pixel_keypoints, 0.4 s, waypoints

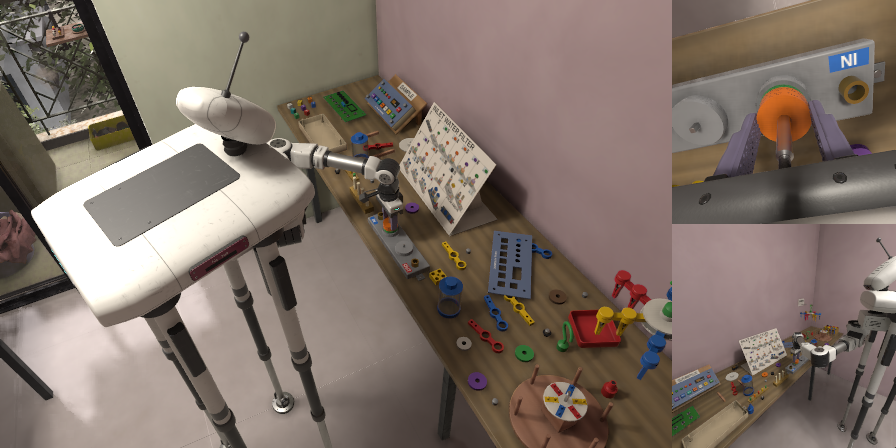R 186 -9 1782, 10 70 71, -39 -63 67, 47. Base. Camera 1334, -10 -71 -70

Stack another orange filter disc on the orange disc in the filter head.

R552457501558507497547483504
